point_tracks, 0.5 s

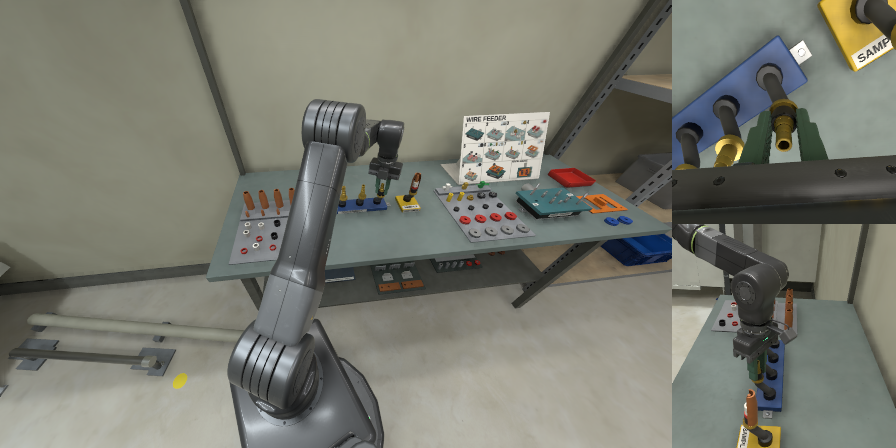R 179 -131 875, 0 71 71, 92 27 -28, 23. Base. Camera 620, 0 -71 -70
0: (385.5, 161.6, 0.791)
1: (375.4, 188.1, 0.881)
2: (386.1, 190.6, 0.869)
base: (0.000, 0.000, 0.000)

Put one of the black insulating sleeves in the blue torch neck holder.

0: (385.8, 159.9, 0.787)
1: (374.2, 186.3, 0.879)
2: (387.8, 189.5, 0.864)
